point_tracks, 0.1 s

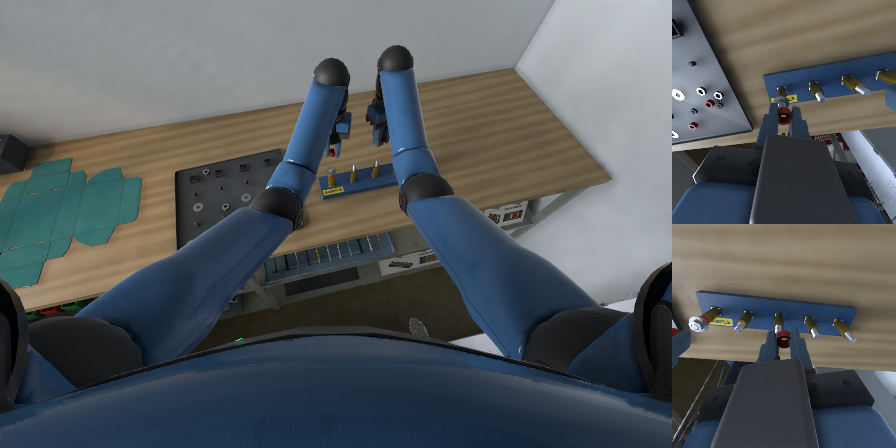R 133 -251 805, 0 47 88, 86 -44 24, 20. L -10 -211 784, 0 47 88, 99 11 -5, 19. Base. Camera 756, 0 -47 -88
0: (386.6, 103.5, 0.699)
1: (374.4, 140.8, 0.800)
2: (385.4, 135.8, 0.809)
10: (331.2, 116.0, 0.678)
11: (338.2, 150.6, 0.783)
12: (325.0, 149.4, 0.785)
base: (0.000, 0.000, 0.000)

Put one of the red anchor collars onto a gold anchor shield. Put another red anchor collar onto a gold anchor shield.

0: (385.2, 103.5, 0.697)
1: (376.1, 139.5, 0.801)
2: (381.7, 137.0, 0.806)
10: (329.7, 116.1, 0.677)
11: (334.0, 150.4, 0.783)
12: (327.1, 149.7, 0.784)
base: (0.002, -0.019, -0.061)
